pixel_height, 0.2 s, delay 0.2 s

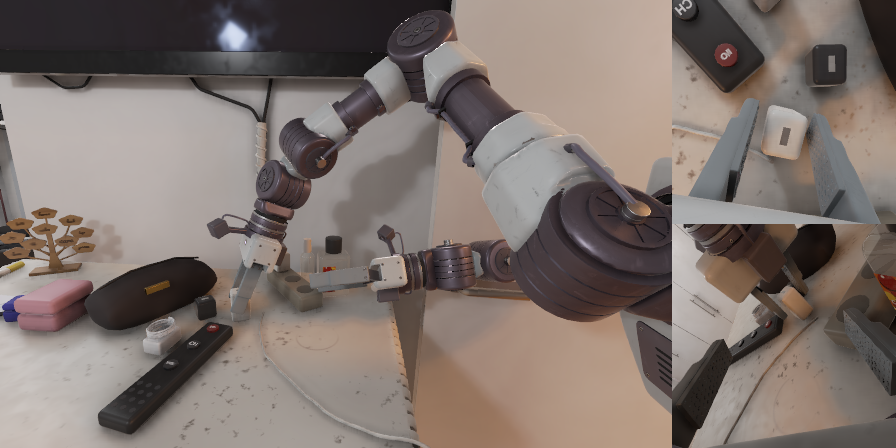R -20 248 529, -99 16 -1, 7 49 87, 103. L -170 292 529, -37 92 -14, -34 0 94, 43. Camera 320, 1 26 97, 100 -2 0

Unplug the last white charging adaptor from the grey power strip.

R321287064497500497501 L237290053500499498500
